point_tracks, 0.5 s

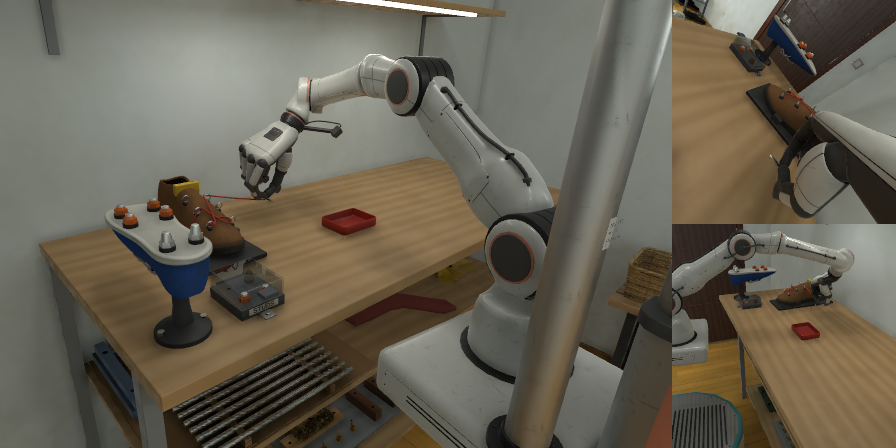R -187 -65 1165, -24 86 44, -58 23 -78, 0, tips 24 56 155, 27 73 157, 9 63 92, -14 60 81, -31 59 74. Base. Camera 445, 4 -93 -37
0: (270.2, 153.8, 1.113)
1: (264.5, 196.9, 1.173)
2: (258.9, 198.4, 1.158)
3: (0.024, 0.056, 0.155)
4: (0.027, 0.073, 0.157)
5: (0.009, 0.063, 0.092)
6: (-0.014, 0.060, 0.081)
7: (-0.031, 0.059, 0.074)
base: (0.000, 0.000, 0.000)

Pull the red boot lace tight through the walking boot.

0: (263.8, 152.5, 1.096)
1: (259.2, 197.2, 1.153)
2: (252.1, 197.7, 1.140)
3: (0.025, 0.060, 0.153)
4: (0.027, 0.070, 0.155)
6: (-0.015, 0.060, 0.081)
7: (-0.030, 0.059, 0.074)
